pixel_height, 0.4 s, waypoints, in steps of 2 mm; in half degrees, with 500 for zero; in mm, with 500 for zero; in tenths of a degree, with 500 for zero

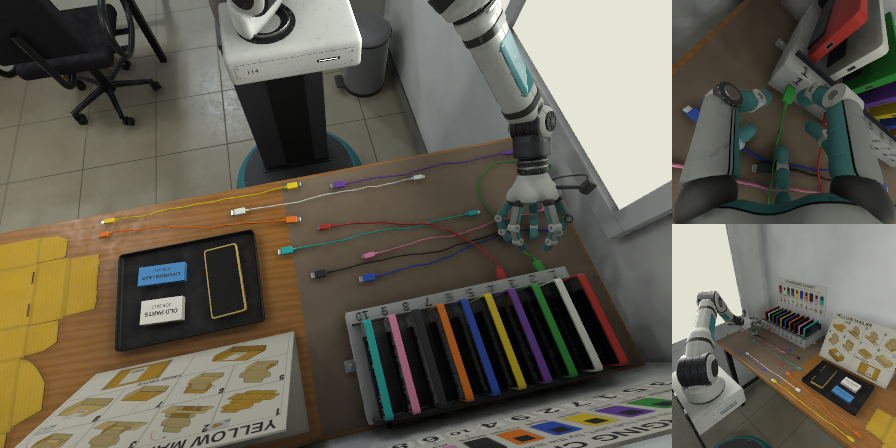R 429 725 264, 13 57 -81, -97 22 0, 70, tips 0 -37 146, 35 -11 147, 22 30 147, -34 42 143, -45 -14 146. Base. Camera 1599, -2 92 39, 100 2 0

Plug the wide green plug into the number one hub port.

R533232442500500500489t500499500i500500500m500500500r512488504l509502501
